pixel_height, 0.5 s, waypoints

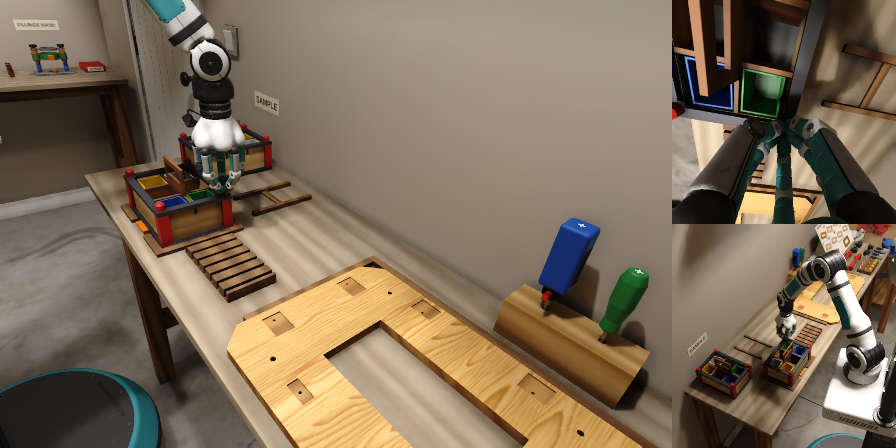R -220 372 777, 1 100 1, 100 -1 -3, 7, tips 0 -11 147, 11 -4 147, 7 10 147, -7 9 146, -11 -4 147. Base. Camera 484, 3 51 86, 100 -7 0

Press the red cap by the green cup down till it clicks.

R222184111499500501528t500484498i515496498m508512498r491514499l486496498 B500500500
